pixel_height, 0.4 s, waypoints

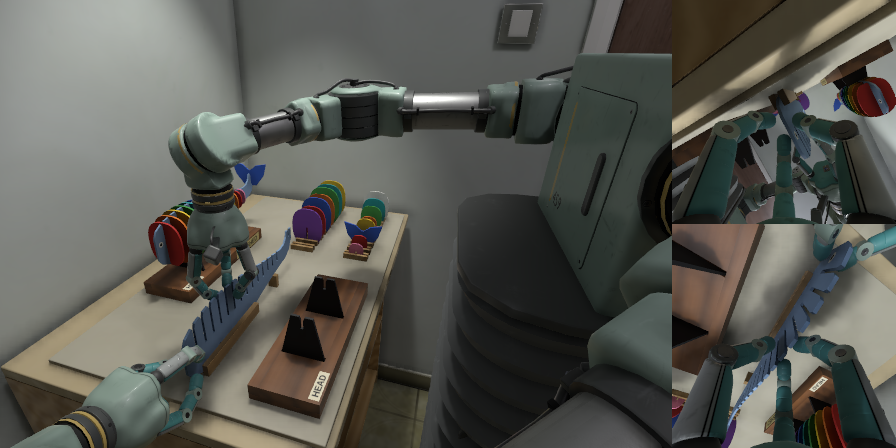R -178 361 500, 0 100 0, -96 0 29, 24, tips 0 -20 147, 17 10 146, -17 10 147. L -207 417 382, 27 36 89, -96 0 29, 23, tips 0 20 147, 17 -10 147, -16 -9 147. Base. Camera 472, 1 43 90, 100 -1 0

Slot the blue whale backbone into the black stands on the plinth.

R226287111500500500501i500501500m500500500 L189366057500500500501t500500500i501500500m500500500
